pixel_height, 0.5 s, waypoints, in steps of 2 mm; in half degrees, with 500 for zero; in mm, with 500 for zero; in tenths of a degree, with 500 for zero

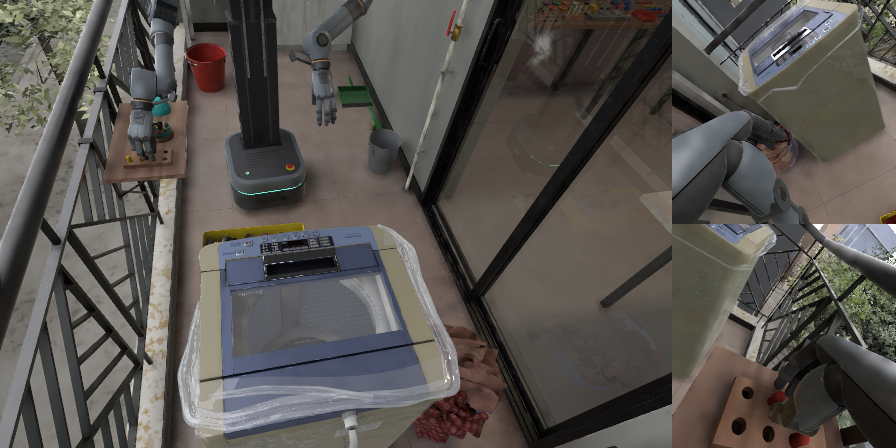R -530 907 999, 0 100 -8, -5 -8 -100, 16, tips 17 30 124, 25 63 125, 6 63 125, -13 40 67. L 11 824 1176, 0 100 0, -29 0 96, 96, tips 17 13 122, 29 -106 123, 6 -107 125, -18 -107 121. Base. Camera 1770, 7 77 63, 100 -9 0

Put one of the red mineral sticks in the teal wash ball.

R150152432500500500486t500505500i499494500m500490500r500501500 L318111473
